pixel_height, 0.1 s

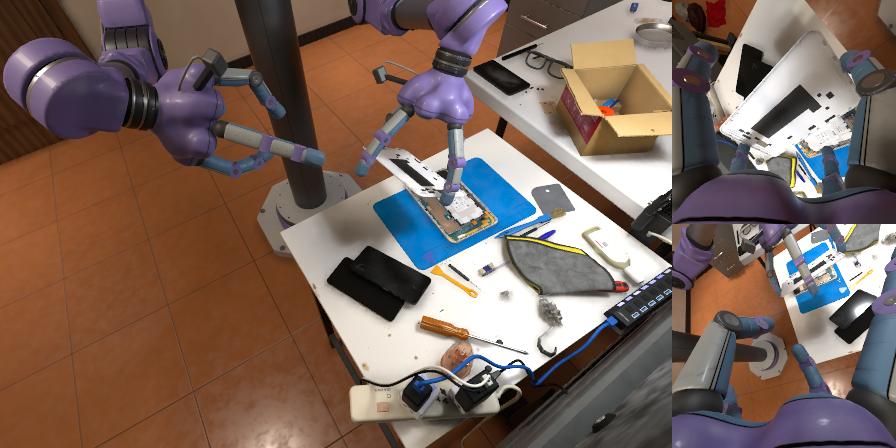R -147 384 475, 65 63 42, -37 75 -55, 44, tips 0 -32 179, 146 0 157, 0 31 179, -146 0 157. L 91 531 516, -33 89 -33, -49 14 86, 188, tips 0 104 180, 116 0 177, 0 -103 180, -116 0 177. Camera 689, -8 80 59, 99 10 0

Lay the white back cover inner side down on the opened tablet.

R284126310504505503501t500500500i500500500m500500500r500500500 L410152177490516501485t500490502i500500500m500516504r500500500
